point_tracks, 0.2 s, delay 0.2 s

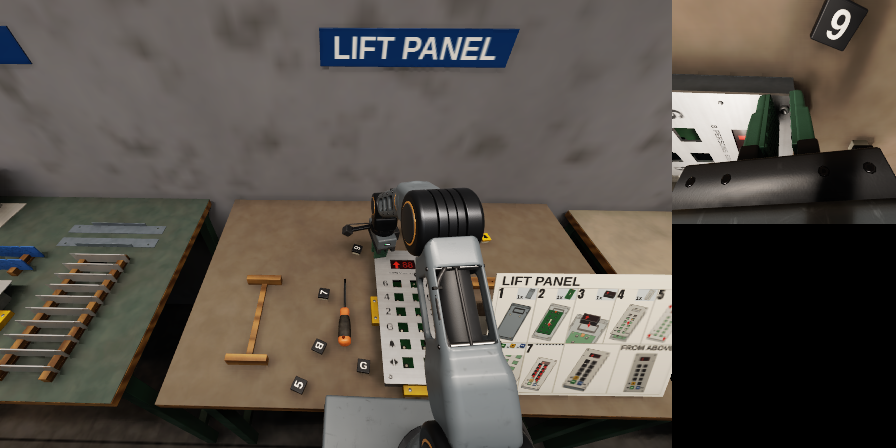R 132 83 904, 0 70 72, -20 -70 68, 15. Base. Camera 758, 0 -70 -72
0: (382.5, 222.7, 0.818)
1: (379.7, 254.5, 0.892)
2: (376.3, 245.8, 0.916)
base: (0.000, 0.000, 0.000)

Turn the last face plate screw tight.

0: (382.6, 222.5, 0.818)
1: (381.2, 250.9, 0.901)
2: (375.0, 248.9, 0.906)
